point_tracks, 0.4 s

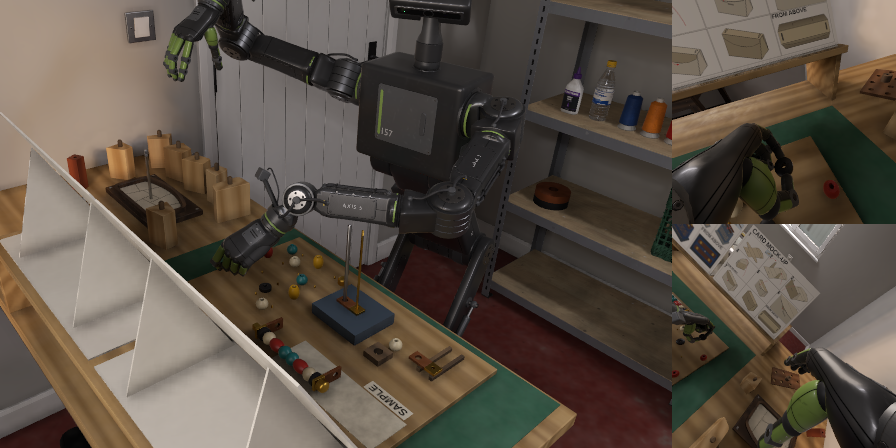R -309 -348 1405, -5 86 50, -61 37 -70, 96, tips 15 -12 123, 21 106 124, 4 106 125, -13 107 122, -28 104 102. L -223 89 1324, -34 62 71, 73 -29 61, 12, tips 18 -27 106, 18 -64 108, 7 -44 67, -10 -41 59, -22 -41 54. Base. Camera 817, 5 -87 -50
0: (195.1, 14.6, 1.345)
1: (217.6, 64.4, 1.446)
2: (178.6, 74.6, 1.365)
3: (0.015, -0.012, 0.123)
4: (0.021, 0.106, 0.124)
5: (0.004, 0.106, 0.125)
6: (-0.013, 0.107, 0.122)
7: (-0.028, 0.104, 0.102)
10: (243.9, 230.5, 1.239)
11: (236.6, 262.2, 1.334)
12: (224.1, 267.2, 1.314)
13: (0.018, -0.027, 0.106)
14: (0.018, -0.064, 0.108)
15: (0.007, -0.044, 0.067)
16: (-0.010, -0.041, 0.059)
17: (-0.022, -0.041, 0.054)
base: (0.000, 0.000, 0.000)

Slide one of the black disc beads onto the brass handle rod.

0: (194.9, 14.7, 1.346)
1: (217.4, 64.4, 1.446)
2: (178.3, 74.7, 1.365)
10: (280.9, 207.3, 1.193)
11: (268.7, 242.5, 1.285)
12: (260.9, 245.6, 1.273)
13: (0.018, -0.031, 0.104)
14: (0.019, -0.057, 0.105)
15: (0.007, -0.045, 0.063)
16: (-0.010, -0.043, 0.057)
17: (-0.022, -0.042, 0.052)
